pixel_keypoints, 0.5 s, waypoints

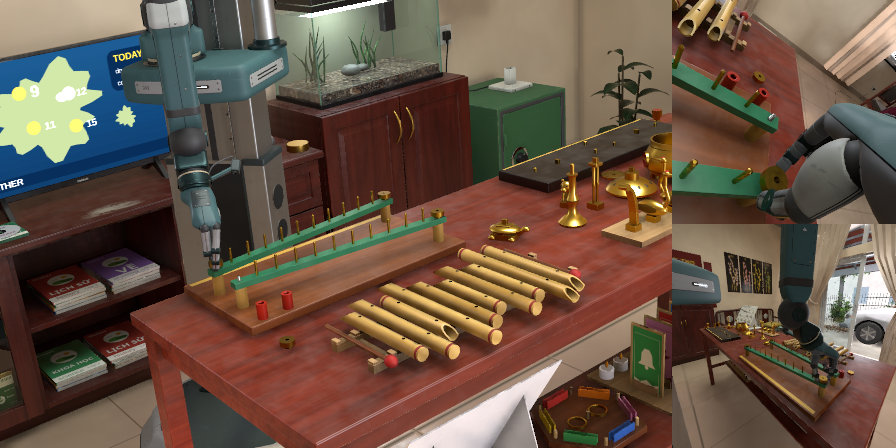R -230 67 1789, 10 93 35, 19 33 -92, 13, tips 15 28 125, 14 68 126, 6 44 70. Base. Camera 1551, -10 -93 -36

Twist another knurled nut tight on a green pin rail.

R370462500378546498380554502t481505499i518495499m500500499 B500500500
